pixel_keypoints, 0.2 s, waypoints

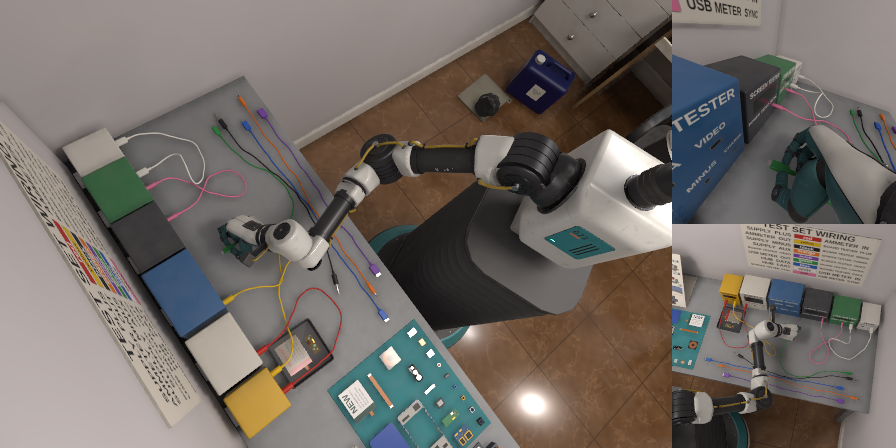R -269 61 1068, -48 51 71, -64 -76 11, 2, tips 19 34 106, 19 57 108, 6 45 62, -10 44 55, -22 42 51. Base. Camera 1118, 18 -29 -94

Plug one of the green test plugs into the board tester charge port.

R399510498385548499382541498t500508496i501491495m500500500r500499501l501499501
